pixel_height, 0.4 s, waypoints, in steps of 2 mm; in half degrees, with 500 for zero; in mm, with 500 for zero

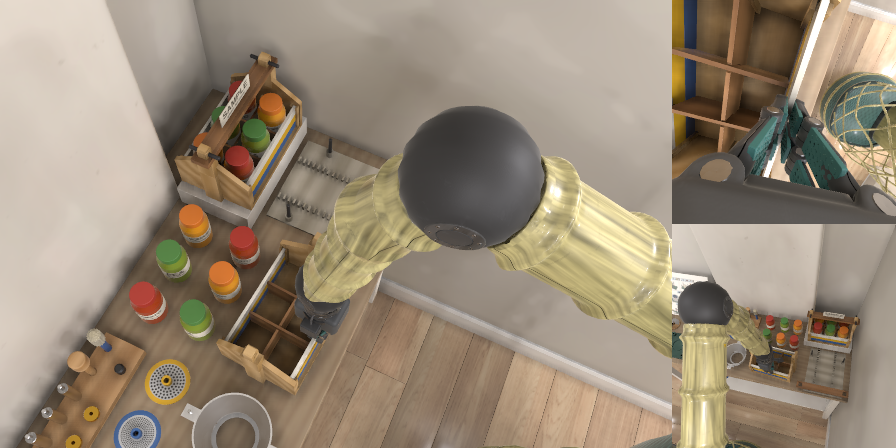R 16 1136 336, 0 100 1, 88 0 -48, 5. Camera 2003, 3 90 43, 100 -4 0

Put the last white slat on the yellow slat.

R320327427500500500495
